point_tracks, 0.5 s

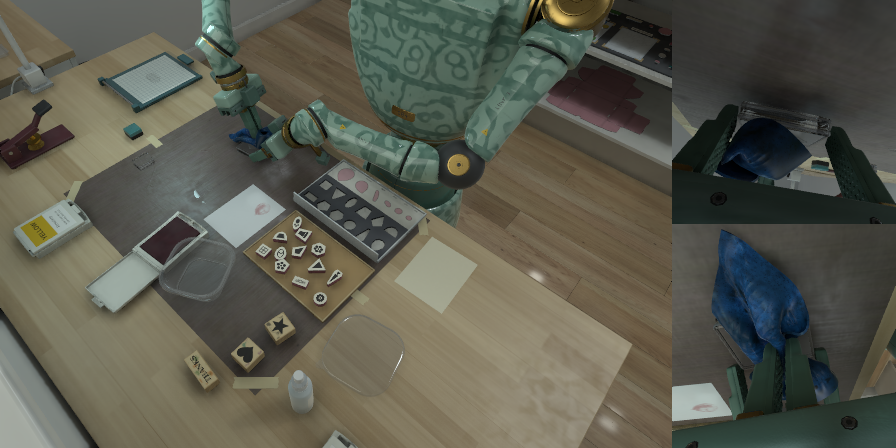R -189 -221 1056, 28 74 61, 57 -64 52, 5. L -165 -183 1051, -61 9 79, -56 65 -51, 75. Base. Camera 753, 2 -60 -80
0: (234.7, 83.8, 0.983)
1: (252.3, 133.5, 1.050)
2: (259.2, 127.9, 1.063)
10: (292.5, 133.4, 0.957)
11: (252.4, 157.5, 1.027)
12: (278.1, 134.9, 1.075)
base: (0.000, 0.000, 0.000)

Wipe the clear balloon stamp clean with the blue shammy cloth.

0: (222.2, 91.7, 0.968)
1: (241.8, 140.8, 1.037)
2: (247.5, 136.2, 1.047)
10: (292.8, 133.4, 0.956)
11: (254.6, 155.5, 1.030)
12: (276.2, 136.4, 1.070)
